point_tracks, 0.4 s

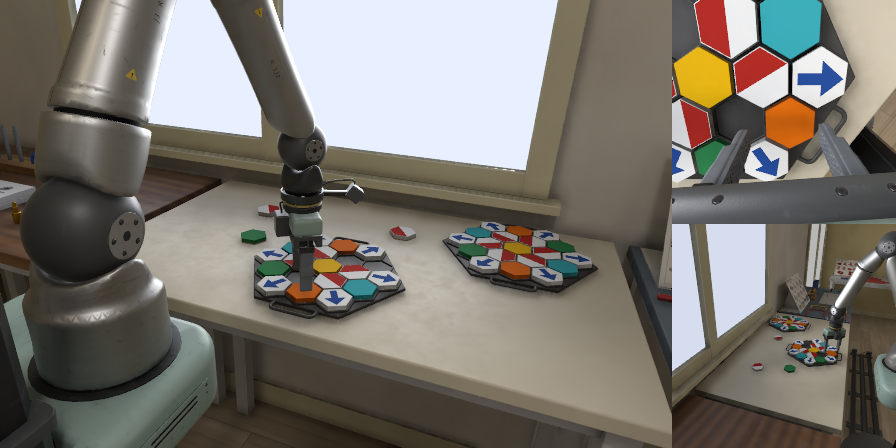R -59 84 833, -3 92 39, 23 39 -89, 68. Base. Camera 1295, 3 -92 -39
0: (301.3, 206.8, 0.785)
1: (297.1, 259.9, 0.872)
2: (305.5, 284.3, 0.793)
base: (0.000, 0.000, 0.000)

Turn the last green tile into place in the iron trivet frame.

0: (280.3, 179.7, 0.855)
1: (274.0, 232.0, 0.938)
2: (288.7, 250.7, 0.865)
